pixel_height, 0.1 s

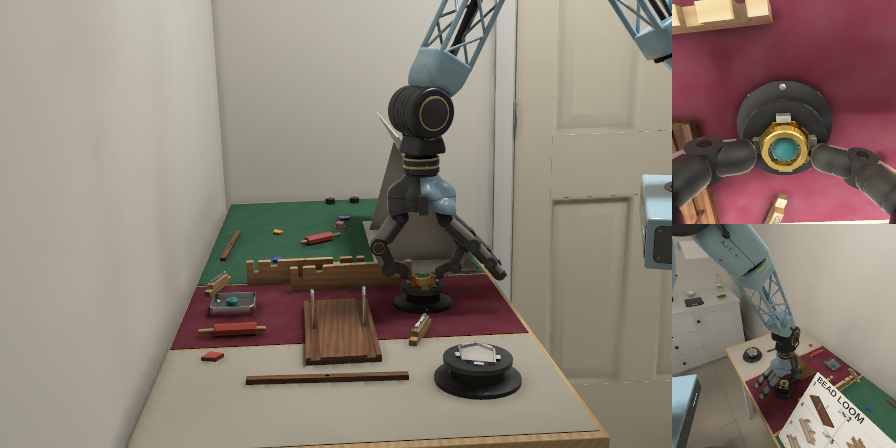R 131 418 1264, 0 100 0, 100 0 -6, 41, tips 0 -33 158, 30 124 157, 0 31 160, -30 124 157. Base. Camera 468, -1 25 97, 100 4 0

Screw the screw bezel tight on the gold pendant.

R421275050500501500499t500502500i500500501m500498500r500499500 B500500500
